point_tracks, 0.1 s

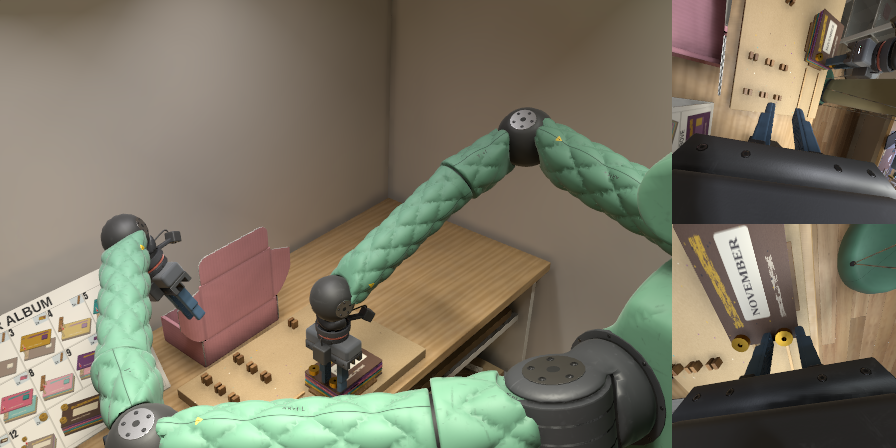R -4 321 1510, 1 86 51, 75 32 -57, 32. L -286 177 1476, 54 73 41, 66 -7 -75, 26. Camera 1942, -2 -86 -51
0: (332.3, 333.6, 1.450)
1: (323.8, 374.0, 1.525)
2: (342.7, 385.2, 1.495)
10: (154.1, 269.0, 1.427)
11: (198.4, 311.7, 1.459)
12: (186.8, 311.1, 1.493)

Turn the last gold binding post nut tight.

0: (332.1, 333.5, 1.450)
1: (321.6, 376.4, 1.519)
2: (344.8, 382.9, 1.501)
10: (154.0, 269.1, 1.427)
11: (198.3, 311.8, 1.459)
12: (186.7, 311.2, 1.493)
